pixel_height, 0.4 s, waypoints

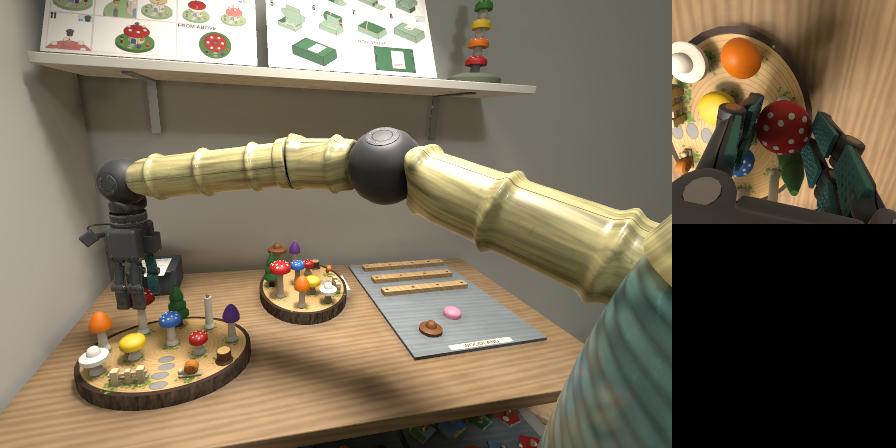R -389 357 644, 0 100 0, -4 0 100, 52. Base. Camera 480, 1 29 96, 100 -4 0

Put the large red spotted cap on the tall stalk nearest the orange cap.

R138293121500501500521 B500500500
